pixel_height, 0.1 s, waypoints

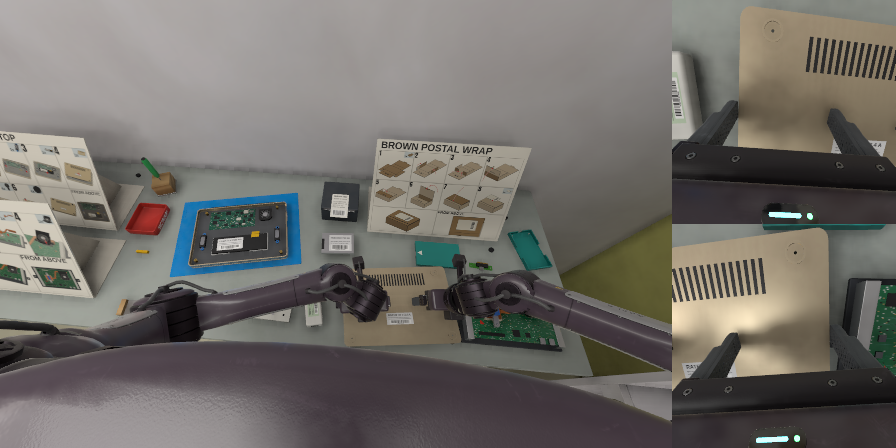R 268 759 221, -6 97 24, 100 6 3, 101. L 68 759 217, 4 97 25, 100 -5 3, 101. Base. Camera 813, 0 85 52, 100 0 0

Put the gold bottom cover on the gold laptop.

R433300061500498502499 L362302060500500498499 B500500500
